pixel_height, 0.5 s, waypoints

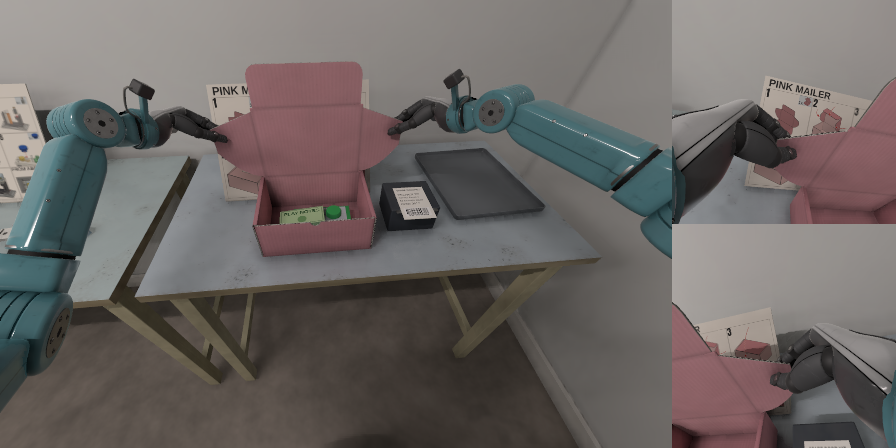R 133 272 572, -80 57 18, 21 -1 98, 2, tips 15 36 125, 21 51 126, 4 54 126. L -252 271 532, 75 57 33, 40 1 -92, 0, tips 15 -40 124, 21 -52 125, 4 -56 126. Base. Head -6 46. Camera 491, 0 72 70, 100 0 0

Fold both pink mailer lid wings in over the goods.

R394130218500510502498t501511496i499493497m501494498 L219137220500490498500t501490497i500506498m500504499 B500500500
